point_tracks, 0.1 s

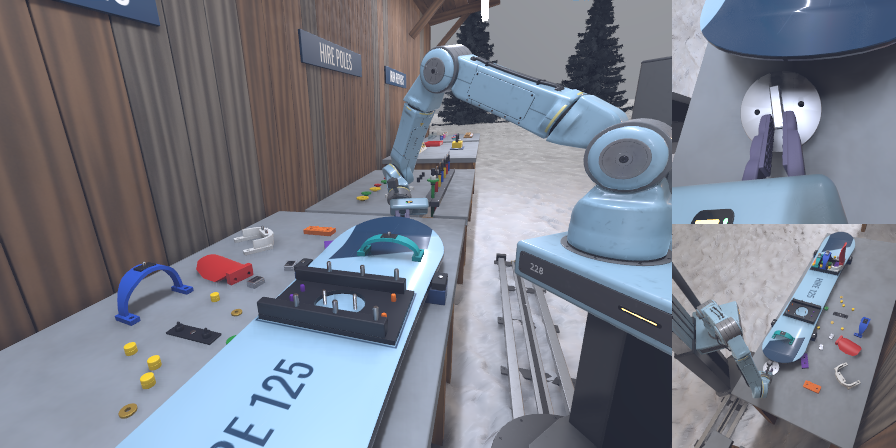R 179 9 918, -6 83 -56, -99 3 14, 11. Base. Camera 325, -7 -95 -30
0: (398.0, 192.4, 0.984)
1: (406.0, 226.3, 0.915)
2: (394.4, 226.6, 0.920)
base: (0.000, 0.000, 0.000)

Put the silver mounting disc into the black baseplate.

0: (400.0, 189.2, 1.007)
1: (406.9, 222.0, 0.938)
2: (397.3, 222.3, 0.942)
